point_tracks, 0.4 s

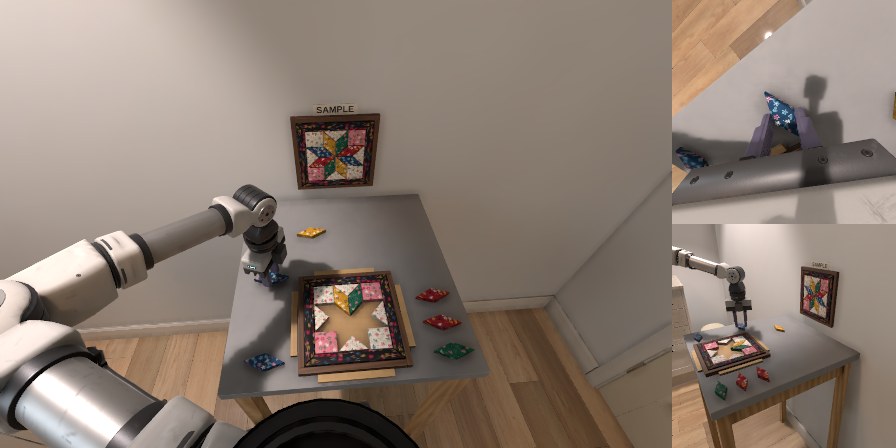R -154 122 736, -1 69 72, 28 -69 67, 31. Base. Head -4 46. Camera 641, 0 -70 -72
0: (261.9, 241.3, 0.649)
1: (265.3, 283.1, 0.719)
2: (274.3, 265.9, 0.753)
base: (0.000, 0.000, 0.000)
head: (-0.077, 0.799)

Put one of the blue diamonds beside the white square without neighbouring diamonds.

0: (281.6, 240.4, 0.612)
1: (282.7, 283.7, 0.683)
2: (292.3, 267.5, 0.713)
